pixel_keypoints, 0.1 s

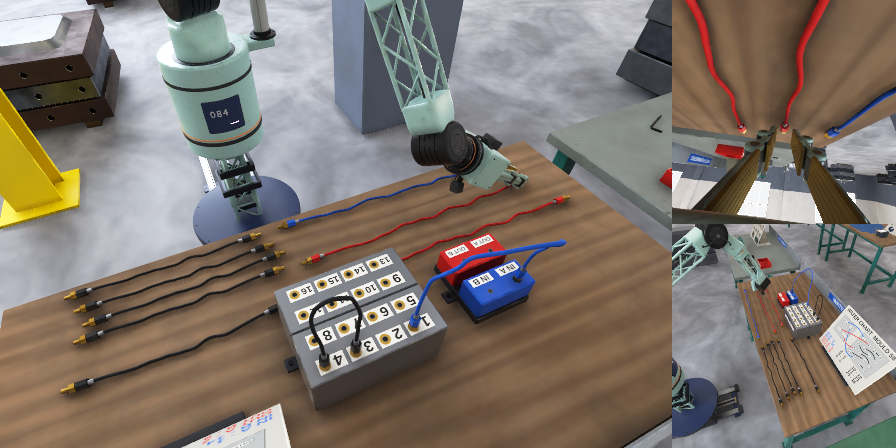R 461 -125 1022, 75 11 66, -45 -65 61, 30. Base. Camera 721, -3 -68 -73

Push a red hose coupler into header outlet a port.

R655416512684437510671422510 B500500500
